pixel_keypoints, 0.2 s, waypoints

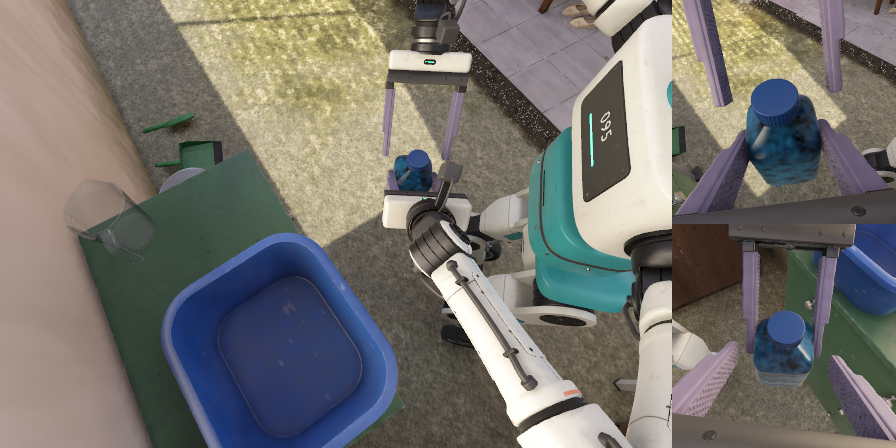R 149 -137 652, -3 88 47, -99 -9 11, 98. L 147 -87 675, 5 -47 88, 100 5 -3, 71. Camera 767, -1 -37 -93

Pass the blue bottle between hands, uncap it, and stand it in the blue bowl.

R595277408614389442549371468 L585471501596433500553431500
